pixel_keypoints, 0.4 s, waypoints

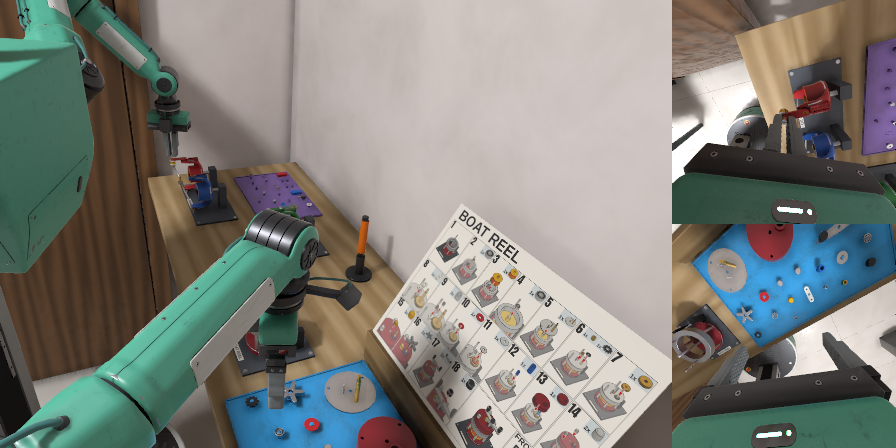R -83 203 706, -8 86 50, 6 51 -86, 110. L -486 -214 1464, -8 86 50, 100 7 4, 8. Base. Camera 1536, 8 -86 -50

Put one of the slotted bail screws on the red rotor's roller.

R443612499443662500439765500 L333333501339393501333392501 B500500500
